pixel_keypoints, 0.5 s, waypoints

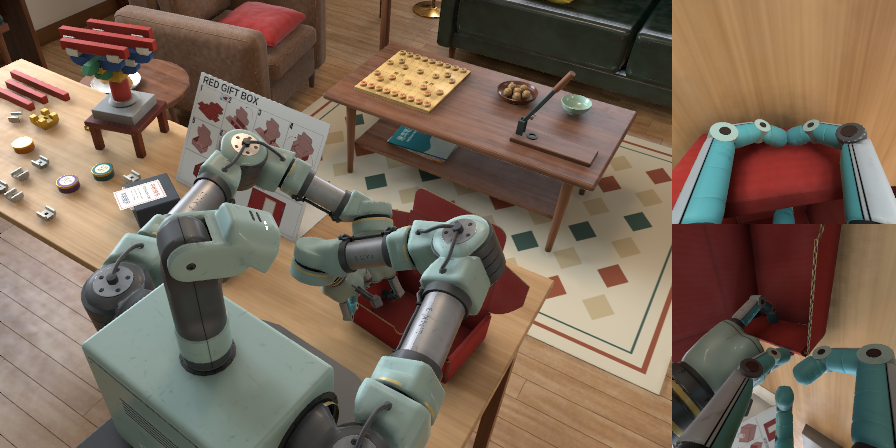R 49 133 1302, 36 29 89, -86 47 19, 9, tips 0 0 147, 16 10 108, -16 10 109. L 95 151 1399, 10 67 73, 17 -74 65, 8, tips 0 11 130, 7 -1 128, -15 -9 132. Base. Camera 1806, 0 -74 -67

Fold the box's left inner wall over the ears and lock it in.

R502583509530596507515607508t500500500i500500500m500500500 L538549500542594498541605502t500494496i491497497m516512485
